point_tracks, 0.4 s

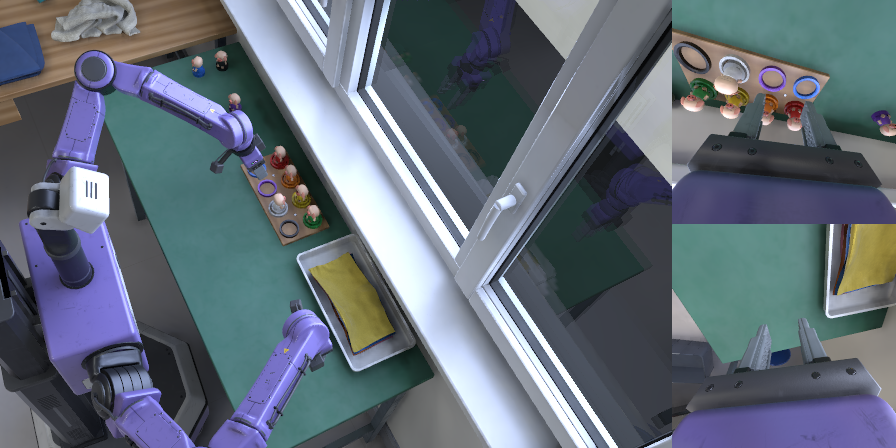R -58 309 1598, 1 43 90, 88 -43 19, 40. L -212 -153 1869, 15 34 93, -53 -76 37, 51. Base. Camera 2410, 11 -49 -86
0: (306.8, 344.5, 1.490)
1: (297.5, 365.4, 1.593)
2: (321.0, 353.1, 1.604)
10: (242.8, 145.0, 1.757)
11: (248.5, 155.4, 1.882)
12: (261.8, 175.1, 1.855)
base: (0.000, 0.000, 0.000)

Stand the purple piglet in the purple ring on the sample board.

0: (306.7, 344.3, 1.490)
1: (297.4, 365.3, 1.593)
2: (321.0, 353.0, 1.604)
10: (227.4, 114.1, 1.805)
11: (232.9, 125.0, 1.930)
12: (248.2, 142.5, 1.906)
